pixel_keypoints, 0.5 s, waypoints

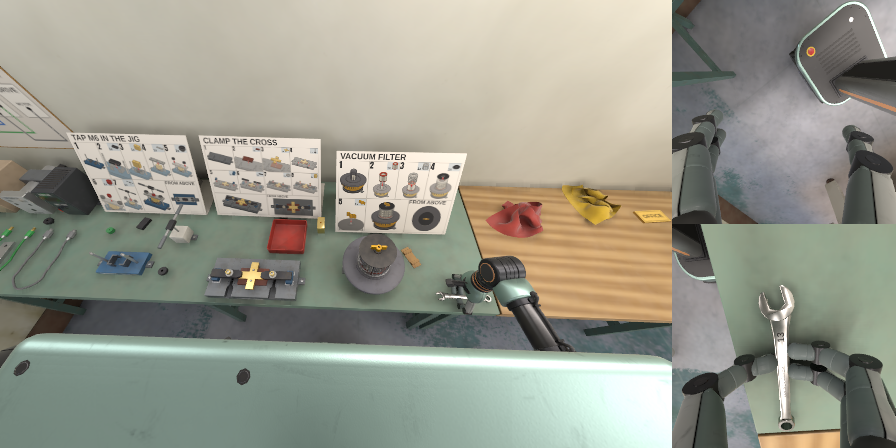R 398 239 738, 0 54 84, 7 -84 53, 9, tips 0 -15 129, 12 11 130, -12 11 130. L -328 420 654, 0 54 84, 75 56 -36, 126, tips 0 75 145, 12 -74 147, -12 -74 147. Base. Camera 1609, 0 -54 -84

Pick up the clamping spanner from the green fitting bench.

R638589498620610501619602494t500503499i500497499m500497499 L367713500402743500374684500 B500500500
